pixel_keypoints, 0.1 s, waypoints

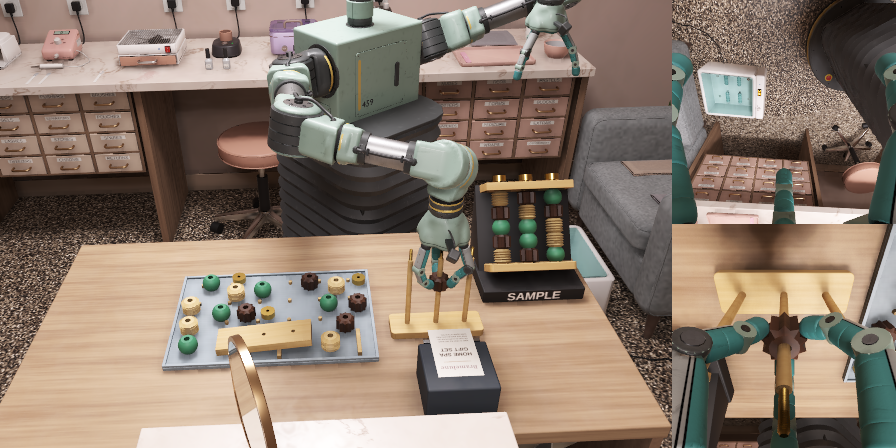R 193 101 1189, 2 84 55, -88 -24 40, 29, tips 0 -22 145, 20 11 146, -19 11 146. L 486 -375 1516, 2 84 54, -78 35 -52, 142, tips 0 82 147, 71 -41 147, -71 -41 147. Base. Camera 859, -2 -84 -54

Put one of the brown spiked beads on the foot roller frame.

R605509507610592509592585504t500523488i470482480m530484480 L709188500680276500721253500 B500500501
